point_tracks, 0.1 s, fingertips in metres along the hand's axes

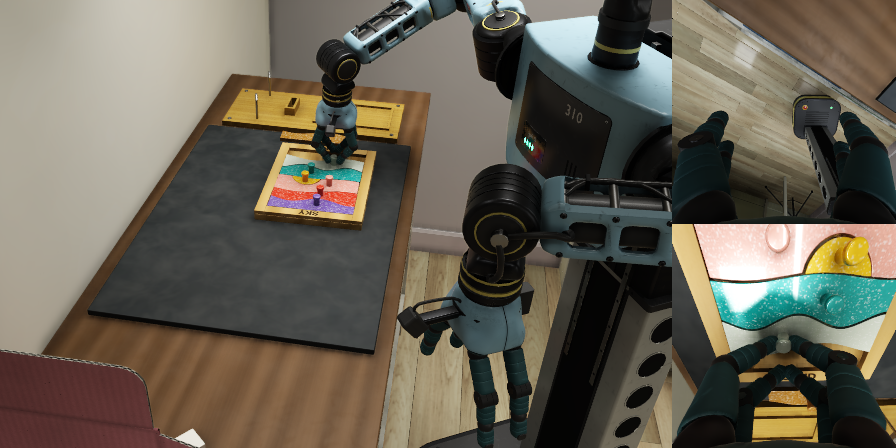R -2 -152 1587, -3 73 68, -99 -12 9, 7, tips 19 -12 130, 19 11 131, -19 7 130, -19 -4 130. L 142 168 788, -2 81 58, -34 -56 76, 112, tips 19 66 131, 19 -66 131, -19 -66 131, -19 66 131. Base. Camera 858, 2 -81 -58
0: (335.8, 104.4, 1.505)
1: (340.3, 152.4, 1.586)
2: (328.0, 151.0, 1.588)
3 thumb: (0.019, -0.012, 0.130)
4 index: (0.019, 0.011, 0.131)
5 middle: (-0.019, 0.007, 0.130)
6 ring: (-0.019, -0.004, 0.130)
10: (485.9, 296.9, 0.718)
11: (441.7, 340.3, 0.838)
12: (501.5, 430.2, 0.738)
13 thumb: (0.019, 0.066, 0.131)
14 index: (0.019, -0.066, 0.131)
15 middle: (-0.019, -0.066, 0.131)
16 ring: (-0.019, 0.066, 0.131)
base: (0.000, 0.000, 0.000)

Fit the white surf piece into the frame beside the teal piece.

0: (336.4, 105.5, 1.504)
1: (339.0, 153.2, 1.585)
2: (329.7, 152.1, 1.587)
3 thumb: (0.019, -0.001, 0.126)
4 index: (0.019, -0.007, 0.122)
5 middle: (-0.019, -0.009, 0.122)
6 ring: (-0.019, 0.013, 0.121)
10: (485.4, 297.2, 0.718)
11: (441.4, 340.5, 0.838)
12: (501.2, 430.4, 0.738)
